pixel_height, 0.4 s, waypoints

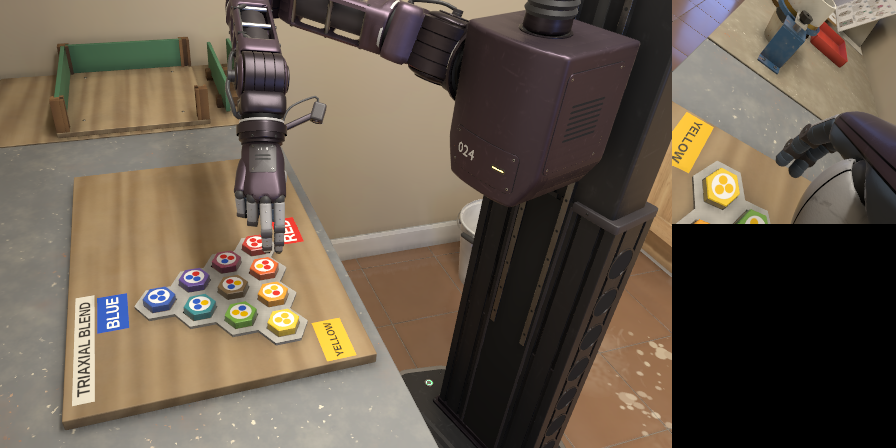R -63 478 664, 0 100 0, 9 0 -100, 59, tips 13 4 104, 20 75 105, 5 75 105, -8 34 55, -18 33 50. Base. Camera 632, 3 57 82, 100 -5 0

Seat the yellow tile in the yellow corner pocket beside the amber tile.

R257191159500518501499t500499500i500500500m500500500r500500500l500500500 B500500500
